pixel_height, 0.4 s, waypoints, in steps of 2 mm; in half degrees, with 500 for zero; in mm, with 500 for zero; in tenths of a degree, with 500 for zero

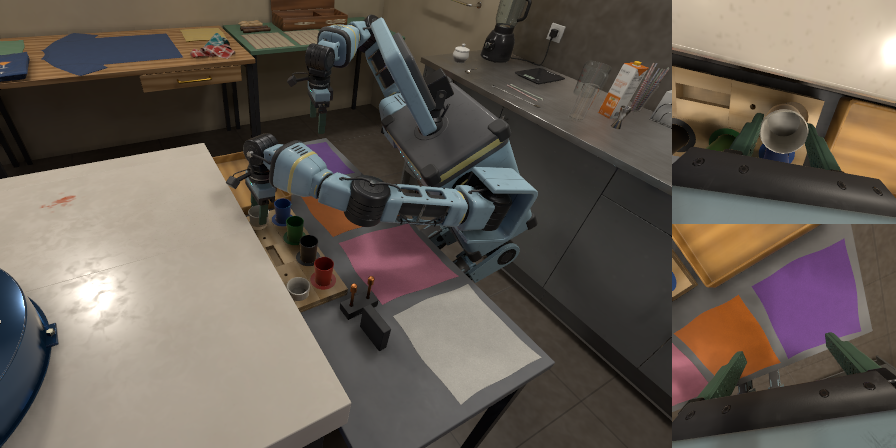R -21 597 1227, 0 100 0, -27 0 96, 110. L -173 731 887, -8 100 -5, -48 1 88, 56. Base. Camera 1604, 5 65 76, 100 -7 0

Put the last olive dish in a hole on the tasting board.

R316121504 L256213432500500500494 B500500500
